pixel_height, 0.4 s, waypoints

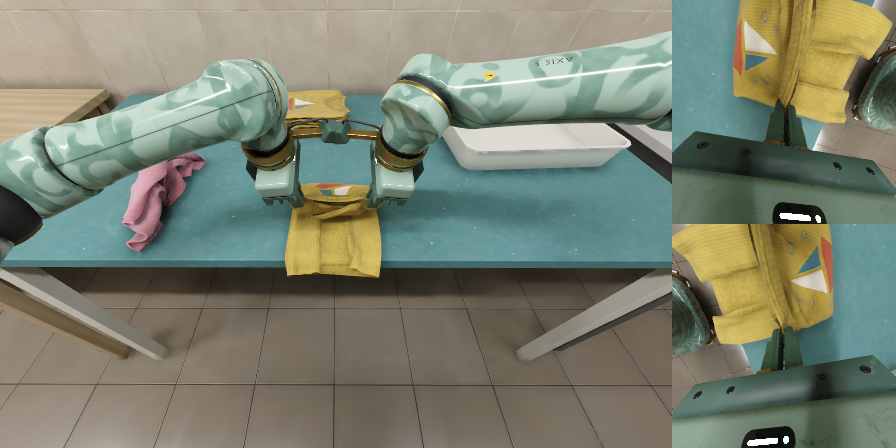R 68 329 350, -14 96 26, 1 -26 97, 4. L -70 327 349, 14 96 26, 0 26 -97, 4. Base. Head 0 49. Camera 418, 0 75 66, 100 0 0

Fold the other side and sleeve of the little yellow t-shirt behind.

R372198087500500500498 L297198089500500500497 B499500500 E500500
